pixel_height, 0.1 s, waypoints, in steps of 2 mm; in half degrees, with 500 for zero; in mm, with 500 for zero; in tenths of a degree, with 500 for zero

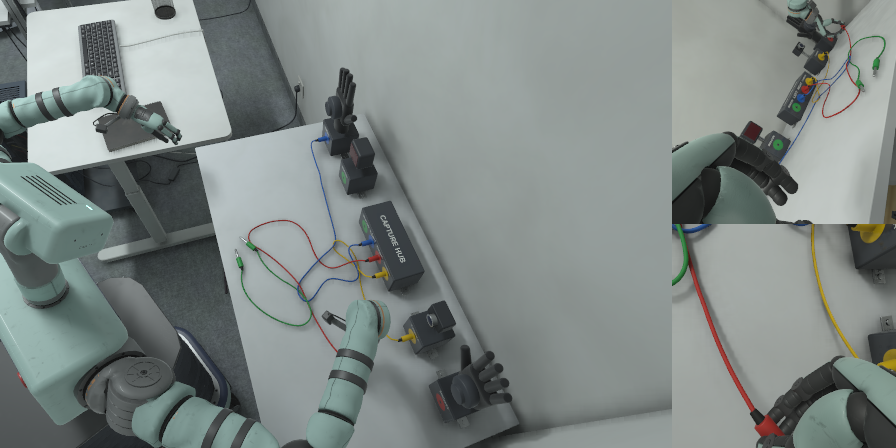R 115 1009 217, -32 76 -56, 55 63 55, 8, tips 13 28 105, 18 49 105, 3 48 105. L -385 944 792, 38 93 3, -89 35 30, 24, tips 13 -21 104, 18 -57 105, 3 -58 106. Base. Camera 1872, 7 86 50, 100 -8 0

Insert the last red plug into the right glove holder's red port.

R369376432482463512492t502520493i499488495m501492496 L169139464500501500501t500500500i500500500m500500500 B500500500
